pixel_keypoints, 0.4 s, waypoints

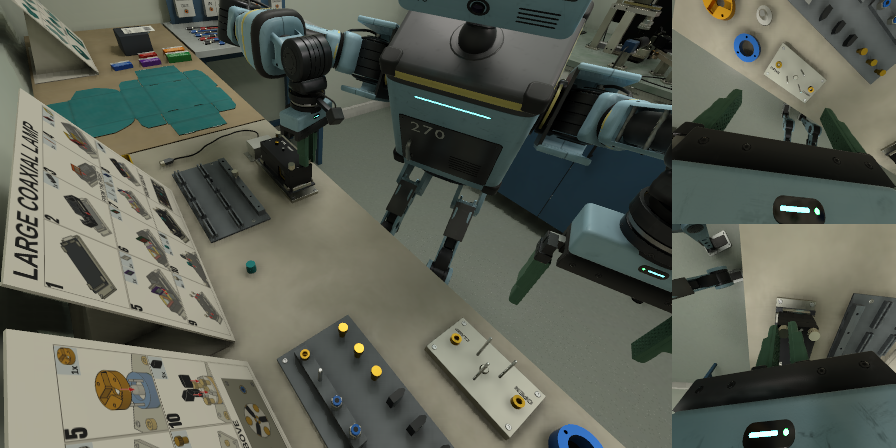R -64 -146 726, -5 72 70, -58 55 -61, 13. L 257 100 347, -5 71 70, -85 -40 34, 110. Base. Camera 1349, 6 -71 -70

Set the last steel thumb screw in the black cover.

R470320496477392502464405490 L824526499676596500811688501 B500500500
